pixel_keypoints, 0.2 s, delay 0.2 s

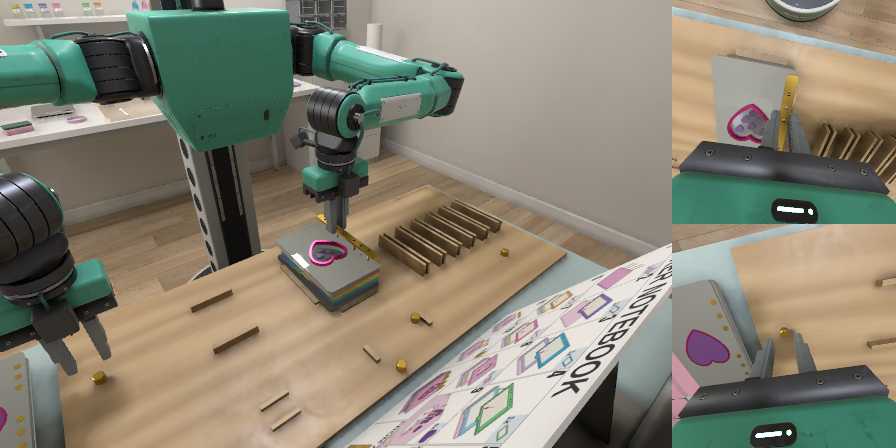R -319 169 456, 0 84 54, 80 -33 50, 27. L 1 0 672, 0 84 54, 80 -33 51, 13. Base. Camera 449, 0 -84 -55

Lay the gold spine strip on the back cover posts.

R210591500 L499415500504499497495505506 B500500500
